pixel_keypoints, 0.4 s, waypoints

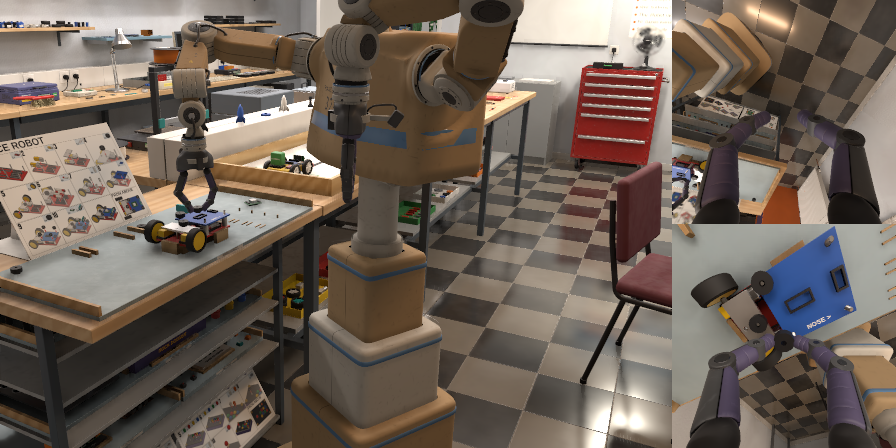R -350 -44 1613, -1 95 32, 85 -16 50, 18, tips 0 -18 145, 0 17 146. L 21 -58 1081, -2 95 32, -9 32 -94, 31, tips 0 24 146, 0 -23 147. Base. Camera 588, 2 -95 -32

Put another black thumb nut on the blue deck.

R362402504362474503367470504t500512495i500483494 L513342500510453498512440502t500500500i500500500 B500500500
